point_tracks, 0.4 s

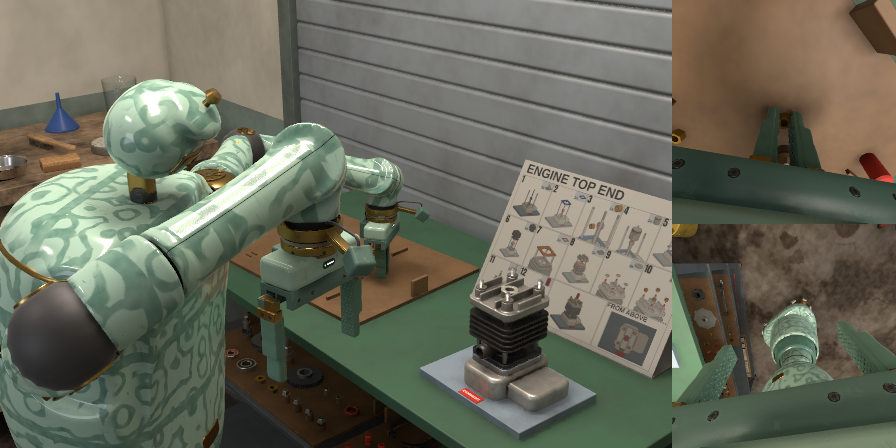R -23 134 964, 3 93 38, -65 30 -70, 110. L 100 100 1879, 3 93 38, -33 36 -87, 12. Base. Camera 833, -3 -93 -38
0: (310.2, 244.8, 0.918)
1: (352.0, 322.3, 1.009)
2: (272.9, 369.5, 0.918)
10: (380.9, 217.5, 1.834)
11: (379.3, 272.5, 1.865)
12: (383.6, 266.4, 1.893)
base: (0.000, 0.000, 0.000)

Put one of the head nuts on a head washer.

0: (310.1, 245.1, 0.918)
1: (352.0, 322.5, 1.008)
2: (272.8, 369.9, 0.918)
10: (395.1, 205.0, 1.742)
11: (394.8, 262.8, 1.774)
12: (395.6, 257.3, 1.799)
